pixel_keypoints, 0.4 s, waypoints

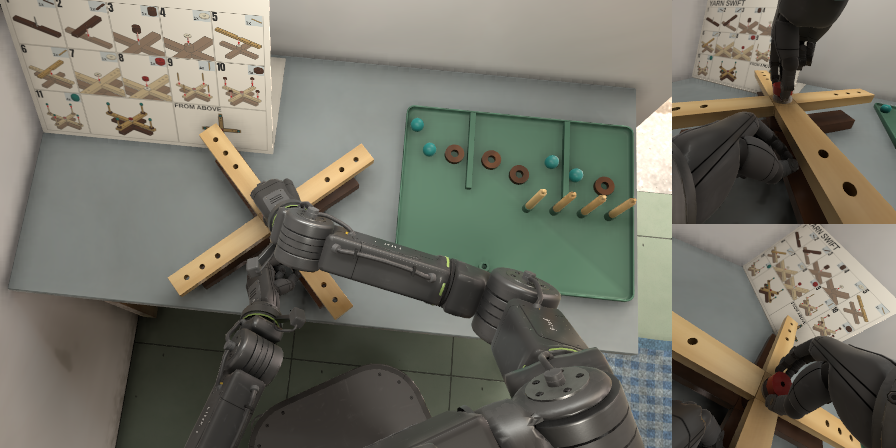R -104 -16 1071, -2 23 97, -49 -85 19, 27, tips 13 19 104, 20 58 105, 5 59 105, -8 36 47, -18 35 43. L -70 73 1113, 57 -22 79, 58 79 -20, 0, tips 15 -33 104, 14 -44 104, 6 -37 61, -8 -34 55, -18 -33 49. Base. Camera 1130, 0 -25 -97

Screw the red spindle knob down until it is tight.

R430451502452492503419476498t499494499i500504500m500504500r500497503l500499501 L410596503461571503454557503t497501500i499498501m500500500r500500500l500500500 B500500500
